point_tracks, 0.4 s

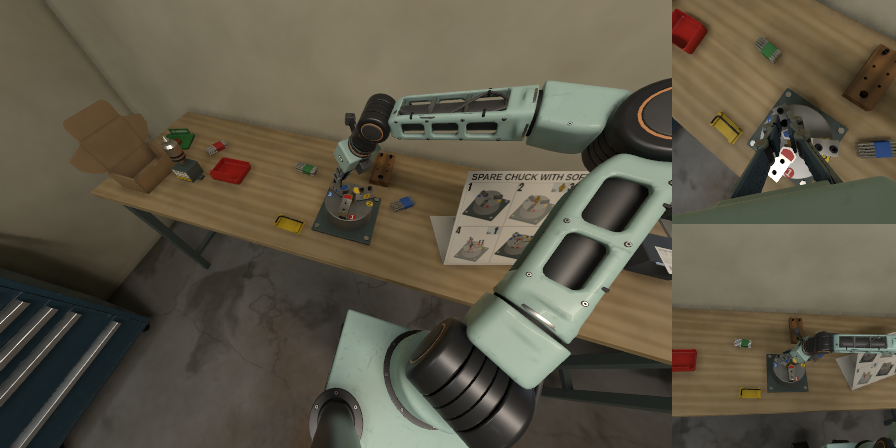R 17 -153 706, -23 19 96, 84 -45 29, 12. Base. Camera 1517, 0 -55 -84
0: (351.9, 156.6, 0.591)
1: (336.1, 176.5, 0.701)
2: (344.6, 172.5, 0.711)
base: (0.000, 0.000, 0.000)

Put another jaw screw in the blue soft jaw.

0: (351.7, 158.9, 0.598)
1: (337.6, 177.5, 0.709)
2: (343.0, 175.0, 0.715)
